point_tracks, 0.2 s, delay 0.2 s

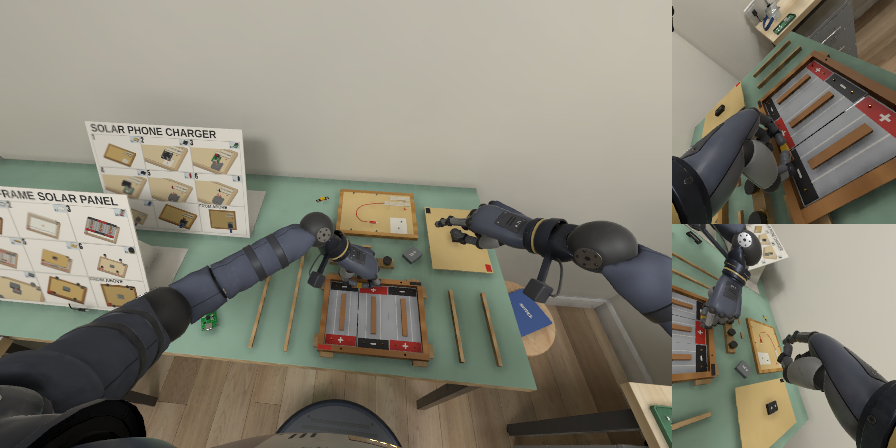R 274 33 594, -5 32 95, -71 -67 19, 0, tips 32 78 94, 29 109 121, 5 40 64, -10 37 59, -22 38 54. L 60 157 717, 0 62 78, -99 -12 10, 3, tips 18 -33 107, 18 -58 108, 7 -45 63, -10 -43 56, -22 -42 51. Base. Camera 677, 0 -62 -79
0: (499.2, 220.1, 0.480)
1: (468.8, 241.9, 0.592)
2: (461.2, 235.4, 0.596)
3: (0.032, 0.078, 0.094)
4: (0.029, 0.109, 0.121)
5: (0.005, 0.040, 0.064)
6: (-0.010, 0.037, 0.059)
7: (-0.022, 0.038, 0.054)
10: (362.3, 260.2, 0.623)
11: (354.3, 284.1, 0.718)
12: (363.3, 285.4, 0.716)
13: (0.018, -0.033, 0.107)
14: (0.018, -0.058, 0.108)
15: (0.007, -0.045, 0.063)
16: (-0.010, -0.043, 0.056)
17: (-0.022, -0.042, 0.051)
base: (0.000, 0.000, 0.000)

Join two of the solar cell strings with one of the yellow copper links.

4: (0.028, 0.109, 0.121)
7: (-0.022, 0.038, 0.055)
10: (362.2, 262.1, 0.629)
11: (354.8, 285.5, 0.724)
12: (362.6, 286.7, 0.722)
13: (0.019, -0.039, 0.104)
14: (0.019, -0.052, 0.104)
17: (-0.021, -0.041, 0.051)
